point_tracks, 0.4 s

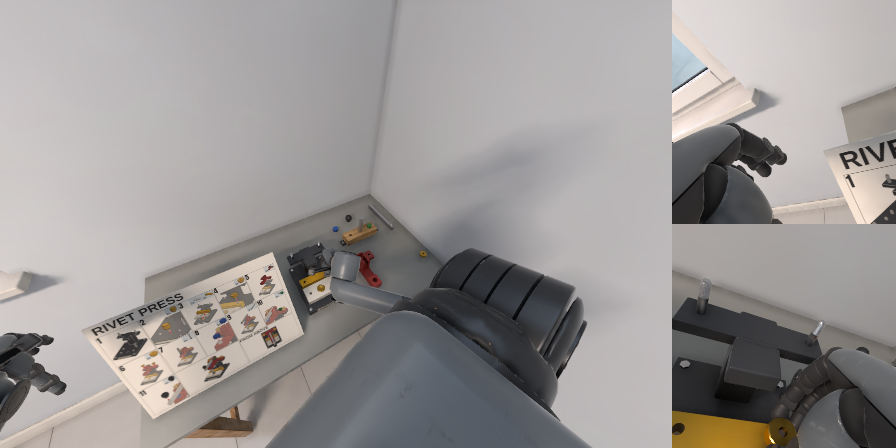R -37 166 812, -19 68 71, -11 -73 68, 19, tips 17 30 123, 25 66 124, 6 66 123, -13 40 64. L -545 266 421, 1 68 74, 82 42 -39, 96, tips 17 13 122, 29 -106 123, 6 -107 125, -18 -107 121. Base. Head -44 47. Camera 1546, 0 -69 -73
0: (330.4, 249.0, 0.727)
1: (325.1, 273.6, 0.799)
2: (324.3, 264.3, 0.825)
3: (0.017, 0.030, 0.123)
4: (0.025, 0.066, 0.124)
5: (0.006, 0.066, 0.123)
6: (-0.013, 0.040, 0.064)
10: (-32.1, 347.6, 0.333)
11: (55.4, 386.4, 0.399)
12: (36.3, 345.0, 0.444)
13: (0.017, 0.013, 0.122)
14: (0.029, -0.106, 0.123)
15: (0.006, -0.107, 0.125)
16: (-0.018, -0.107, 0.121)
base: (0.000, 0.000, 0.000)
head: (-0.774, 0.814)

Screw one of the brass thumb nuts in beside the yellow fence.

0: (330.3, 250.4, 0.723)
1: (324.0, 271.6, 0.804)
2: (325.4, 265.9, 0.820)
3: (0.020, 0.051, 0.116)
4: (0.024, 0.054, 0.120)
5: (0.006, 0.056, 0.121)
6: (-0.013, 0.040, 0.060)
10: (-31.9, 347.7, 0.333)
11: (55.5, 386.5, 0.399)
12: (36.4, 345.1, 0.444)
